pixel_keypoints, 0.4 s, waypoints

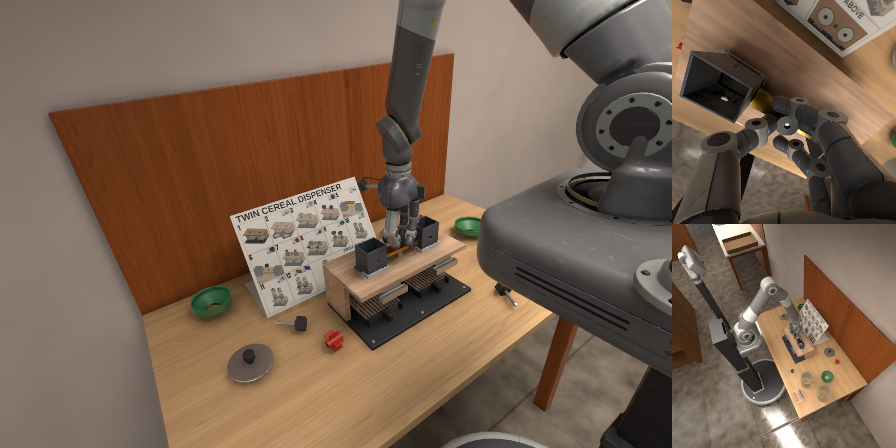R 161 35 897, 8 87 48, 45 -46 76, 25, tips 0 -21 175, 30 -7 174, 0 28 179, -30 -5 174. Base. Camera 678, -8 -87 -48

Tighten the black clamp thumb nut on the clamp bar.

R560454503555519520565516486t500516493i500500500m500482495r500501500 B500500500
